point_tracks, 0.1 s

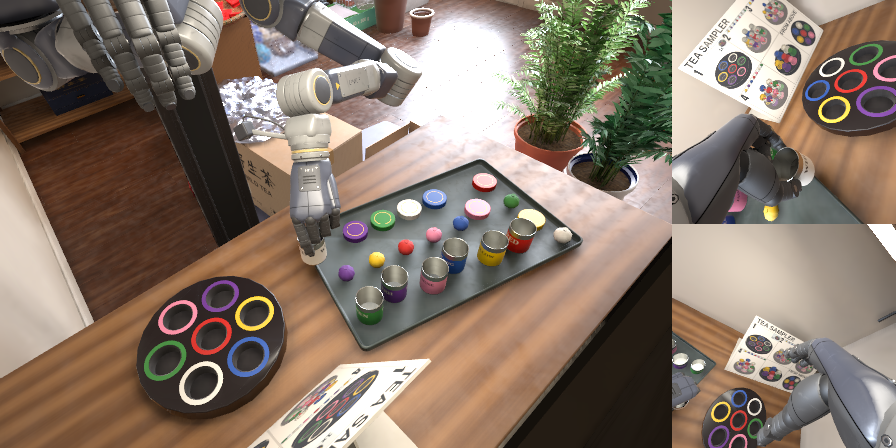R -161 -150 371, 7 68 73, 49 61 -62, 96, tips 15 -12 123, 21 106 124, 4 106 125, -13 107 122, -28 104 102. L -43 26 684, 8 70 71, -3 -71 71, 26, tips 15 -17 125, 15 -72 125, 6 -44 66, -10 -40 59, -21 -40 53. Base. Camera 624, -8 -68 -73
0: (95.7, -103.1, 0.284)
1: (148.6, 41.4, 0.407)
2: (176.7, 86.6, 0.335)
3: (0.015, -0.012, 0.123)
4: (0.021, 0.106, 0.124)
5: (0.004, 0.106, 0.125)
6: (-0.013, 0.107, 0.122)
7: (-0.028, 0.104, 0.102)
10: (299.6, 183.9, 0.600)
11: (309.9, 228.2, 0.701)
12: (309.4, 248.1, 0.668)
13: (0.015, -0.017, 0.125)
14: (0.015, -0.072, 0.125)
15: (0.006, -0.044, 0.066)
16: (-0.010, -0.040, 0.059)
17: (-0.021, -0.040, 0.053)
base: (0.000, 0.000, 0.000)

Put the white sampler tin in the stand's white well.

0: (95.4, -103.2, 0.284)
1: (148.6, 41.4, 0.407)
2: (176.6, 86.4, 0.335)
10: (274.1, 203.4, 0.570)
11: (288.7, 250.0, 0.666)
12: (286.8, 264.8, 0.644)
13: (0.015, -0.028, 0.123)
14: (0.016, -0.060, 0.123)
15: (0.006, -0.044, 0.063)
16: (-0.010, -0.041, 0.057)
17: (-0.021, -0.041, 0.051)
